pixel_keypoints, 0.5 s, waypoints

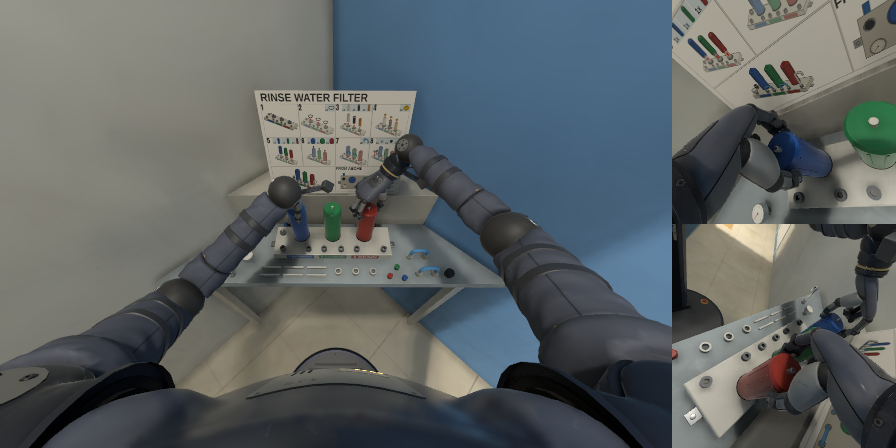R 104 -39 715, 0 58 82, -91 35 -24, 51, tips 15 13 124, 24 79 125, 6 80 125, -10 40 65, -21 39 59. L -126 -44 717, 0 57 82, 26 79 -55, 53, tips 15 -9 124, 24 -77 125, 6 -77 125, -10 -40 66, -22 -39 59. Base. Head 0 55. Camera 737, 0 -57 -82

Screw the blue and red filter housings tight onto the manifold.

R537440499541481486523480514t502530493i498483497m500484496r500500494l500500496 L455438499457488506463469493t502468494i499517497m500517496r500500495l501499496 B500500500
